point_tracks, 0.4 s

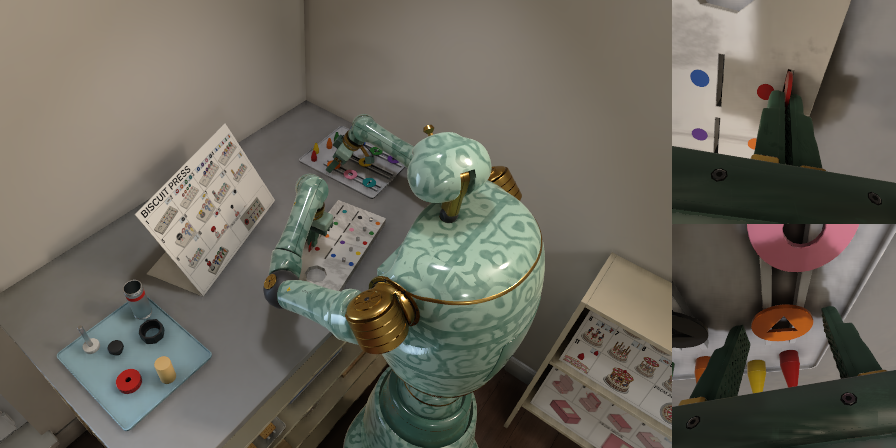R -9 -213 1836, -48 45 76, -37 67 -64, 60. L -69 51 1548, -2 68 73, -88 -36 30, 2. Base. Camera 1215, 2 -68 -73
0: (349.7, 142.5, 1.746)
1: (336.8, 155.1, 1.862)
2: (328.1, 169.0, 1.811)
10: (311.1, 211.8, 1.460)
11: (308.3, 239.0, 1.551)
12: (314.8, 241.7, 1.544)
base: (0.000, 0.000, 0.000)

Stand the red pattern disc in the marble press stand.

0: (349.6, 142.5, 1.746)
1: (335.9, 156.4, 1.857)
2: (328.8, 167.7, 1.816)
10: (311.0, 212.1, 1.460)
11: (305.5, 238.0, 1.554)
12: (317.6, 243.1, 1.541)
